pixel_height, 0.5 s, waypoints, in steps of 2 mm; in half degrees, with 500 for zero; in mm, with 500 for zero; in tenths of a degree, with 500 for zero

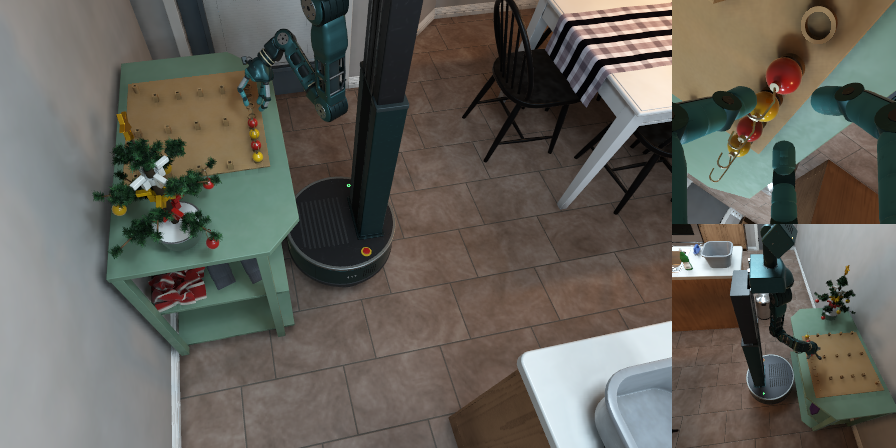R -262 1124 1211, -21 92 -34, 95 27 16, 45, tips 0 -31 152, 26 15 152, -27 16 153. Base. Camera 2048, 2 85 53, 100 -2 0

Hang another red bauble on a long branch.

R252120429501500500501t500500500i500500500m500500500
